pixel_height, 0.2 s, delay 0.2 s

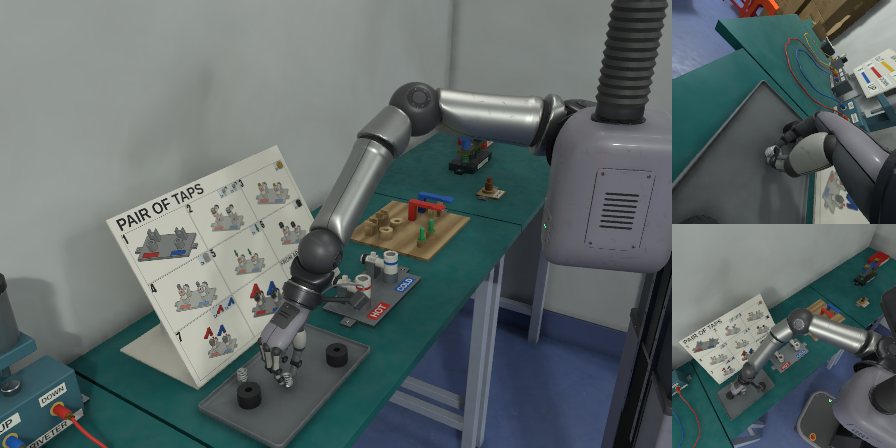R -93 611 726, 0 100 0, -68 0 -73, 5, tips 13 26 105, 13 51 106, 6 37 57, -8 34 51. Base. Camera 639, -1 43 90, 100 3 0

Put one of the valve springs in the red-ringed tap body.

R305328077500500500495t501509498i501492498m500500499r500501499 B500500500
